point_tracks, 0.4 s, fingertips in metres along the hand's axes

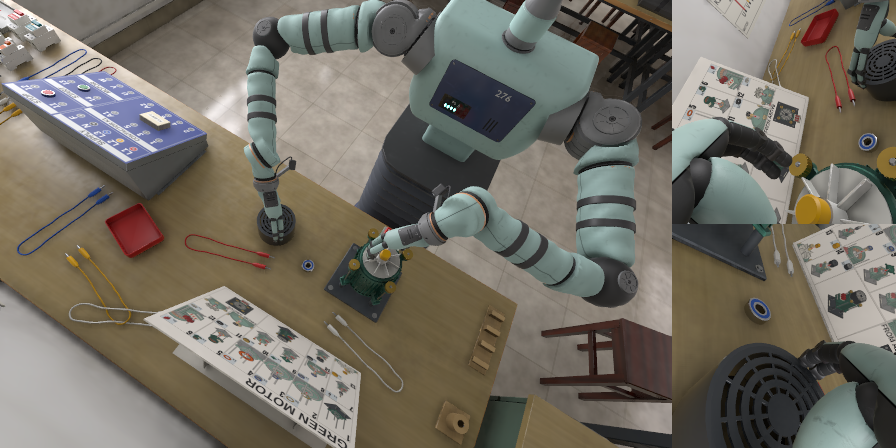R -172 -9 912, -15 44 89, 24 89 -40, 81, tips 13 -14 101, 18 100 96, 3 99 101. L 114 58 708, -14 43 89, 96 -15 23, 61, tips 13 -2 104, 20 -77 105, 5 -77 105. Base. Camera 1659, 15 -43 -89
0: (273.5, 198.4, 0.805)
1: (271.7, 204.4, 0.932)
2: (277.5, 235.7, 0.892)
3 thumb: (0.013, -0.014, 0.101)
4 index: (0.018, 0.100, 0.096)
5 middle: (0.003, 0.099, 0.101)
10: (404.9, 226.2, 0.601)
11: (403.3, 246.0, 0.718)
12: (369.2, 252.4, 0.699)
13 thumb: (0.013, -0.002, 0.104)
14 index: (0.020, -0.077, 0.105)
15 middle: (0.005, -0.077, 0.105)
base: (0.000, 0.000, 0.000)

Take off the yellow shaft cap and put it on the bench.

0: (273.5, 198.8, 0.806)
1: (271.6, 204.5, 0.933)
2: (277.4, 235.8, 0.894)
3 thumb: (0.011, 0.017, 0.105)
4 index: (0.016, 0.078, 0.102)
5 middle: (0.004, 0.074, 0.104)
10: (405.1, 227.1, 0.603)
11: (403.4, 246.8, 0.719)
12: (369.2, 253.2, 0.700)
15 middle: (0.005, -0.076, 0.105)
